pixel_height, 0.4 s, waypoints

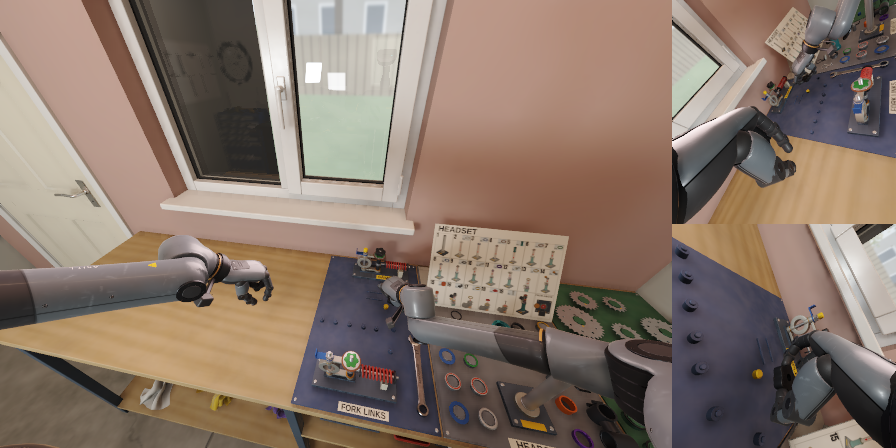R 198 657 474, 27 94 21, -44 -8 89, 18, tips 17 23 107, 26 69 109, 6 45 63, -13 42 57. L -201 496 366, 1 100 0, -78 1 -62, 3, tips 17 -32 123, 25 -60 125, 6 -44 75, -13 -40 66. Base. Camera 728, 0 58 81, 100 0 0

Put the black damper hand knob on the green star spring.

R373321132499508501485t501507498i499492497m500500500r500500500 L258296232500500500499t500500500i500500500m500500500r500500500 B500500500
